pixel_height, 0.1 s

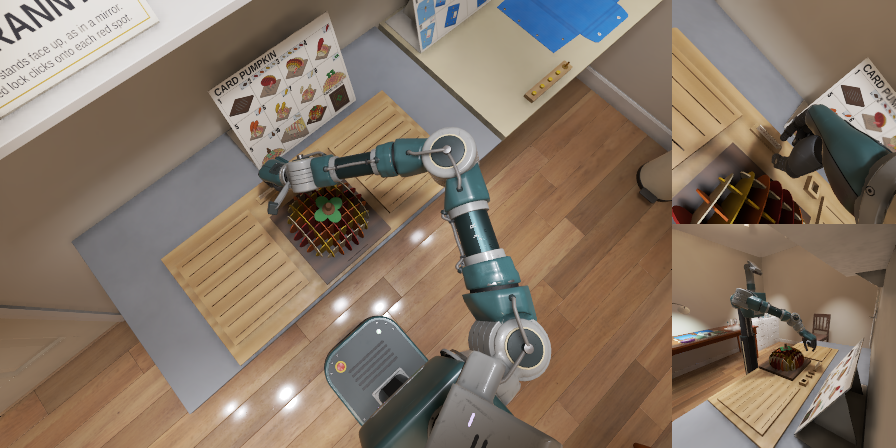R -157 945 380, 0 100 -1, -82 1 57, 13, tips 15 27 124, 15 67 126, 7 44 74, -10 40 66, -22 39 60. Base. Camera 1082, 1 96 28, 100 -1 0

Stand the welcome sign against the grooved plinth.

R270185101501518500499t500500500i500500500m500500500r500500500l500500500 B500500500
